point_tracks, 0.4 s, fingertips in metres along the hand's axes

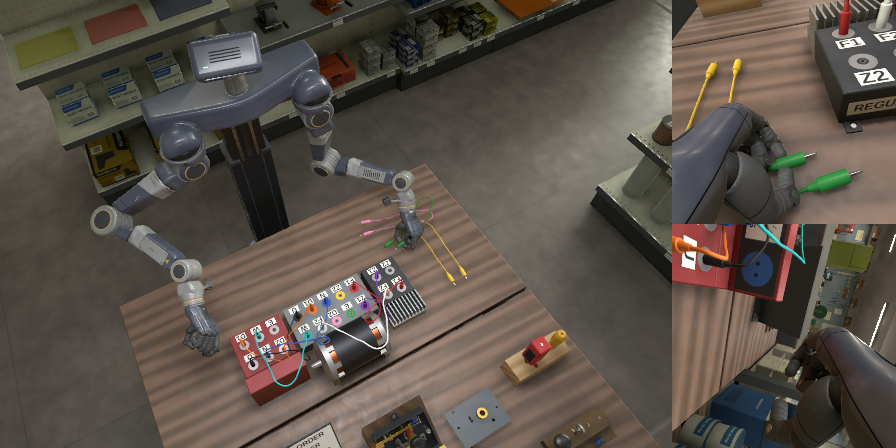R -394 367 1441, -36 93 6, 89 36 -29, 15, tips 17 26 107, 17 68 108, 6 43 74, -10 40 66, -22 39 60. L 235 79 1829, -29 74 61, -65 -62 44, 1, tips 18 -34 106, 19 -57 107, 6 -43 73, -10 -40 65, -21 -39 58. Base. Camera 1587, -5 -54 -84
0: (210.4, 313.8, 1.434)
1: (190.8, 350.3, 1.446)
2: (200.8, 355.6, 1.436)
3 thumb: (0.017, 0.026, 0.107)
4 index: (0.017, 0.068, 0.108)
5 middle: (0.006, 0.043, 0.074)
6 ring: (-0.010, 0.040, 0.066)
7 little: (-0.022, 0.039, 0.060)
10: (413.6, 220.1, 1.756)
11: (398.5, 243.1, 1.834)
12: (402.7, 246.8, 1.824)
13 thumb: (0.018, -0.034, 0.106)
14 index: (0.019, -0.057, 0.107)
15 middle: (0.006, -0.043, 0.073)
16 ring: (-0.010, -0.040, 0.065)
17 little: (-0.021, -0.039, 0.058)
base: (0.000, 0.000, 0.000)

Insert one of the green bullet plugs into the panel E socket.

0: (210.4, 313.6, 1.434)
1: (190.8, 350.1, 1.446)
2: (200.7, 355.3, 1.436)
3 thumb: (0.017, 0.026, 0.106)
4 index: (0.018, 0.068, 0.108)
5 middle: (0.006, 0.044, 0.075)
7 little: (-0.021, 0.039, 0.060)
10: (413.4, 219.3, 1.753)
11: (398.4, 242.4, 1.830)
12: (402.4, 246.0, 1.821)
13 thumb: (0.019, -0.045, 0.101)
14 index: (0.021, -0.046, 0.102)
15 middle: (0.006, -0.043, 0.069)
16 ring: (-0.010, -0.040, 0.061)
17 little: (-0.020, -0.039, 0.054)
